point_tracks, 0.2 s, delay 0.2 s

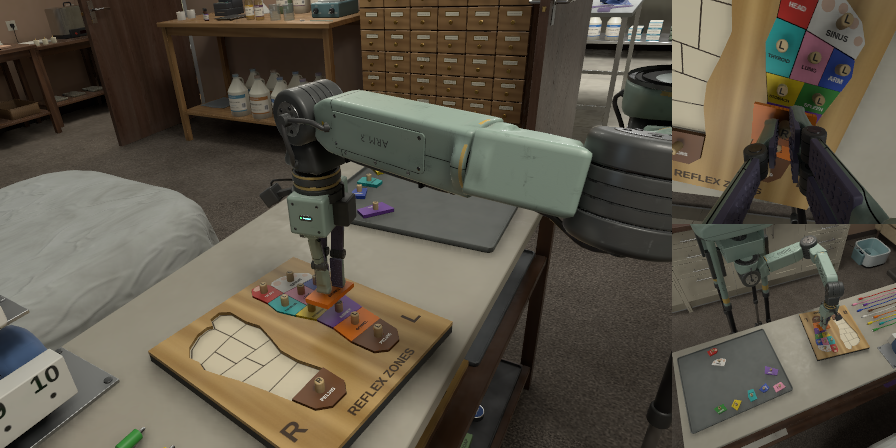R -14 79 732, 7 88 48, 39 -46 80, 10. Base. Camera 503, -7 -88 -47
0: (318.4, 203.3, 0.675)
1: (321.4, 283.1, 0.721)
2: (329.6, 271.9, 0.744)
base: (0.000, 0.000, 0.000)

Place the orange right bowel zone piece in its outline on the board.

0: (284.3, 245.6, 0.593)
1: (292.1, 330.5, 0.642)
2: (298.7, 320.8, 0.658)
